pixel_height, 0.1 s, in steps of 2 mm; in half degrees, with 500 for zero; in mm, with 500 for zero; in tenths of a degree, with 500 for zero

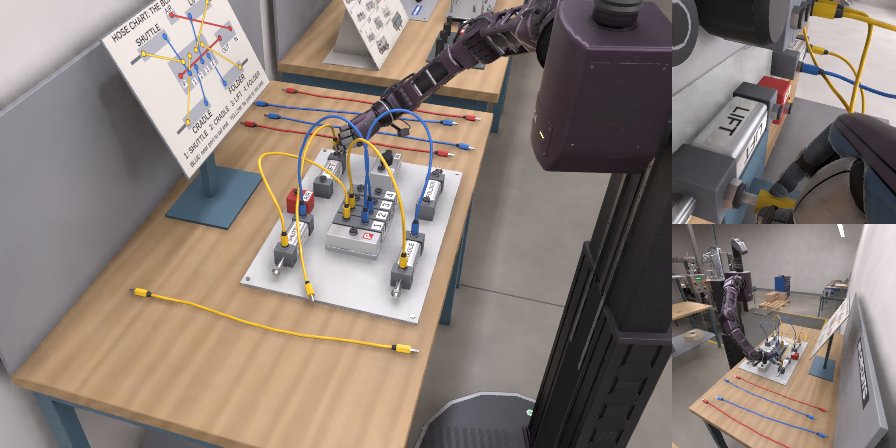R 0 892 1381, -82 53 20, -29 -8 -95, 1, tips 13 28 104, 14 45 105, 5 38 53, -8 36 47, -19 36 43. Base. Camera 1839, 0 64 77, 100 1 0

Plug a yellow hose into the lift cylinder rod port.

R337144474500500500499t506528487i506474485r500500500l500500500 B500500500
